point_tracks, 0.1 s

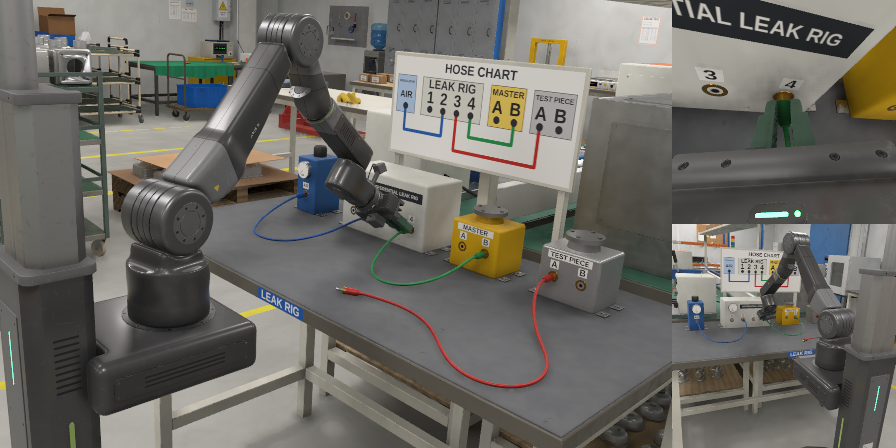R 171 10 1717, 68 50 54, 66 -9 -74, 13. Base. Camera 549, 5 -96 -28
0: (372.4, 202.2, 1.652)
1: (398.5, 227.4, 1.730)
2: (408.2, 226.2, 1.705)
base: (0.000, 0.000, 0.000)

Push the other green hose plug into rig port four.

0: (372.0, 201.9, 1.651)
1: (396.6, 227.2, 1.732)
2: (409.6, 225.7, 1.699)
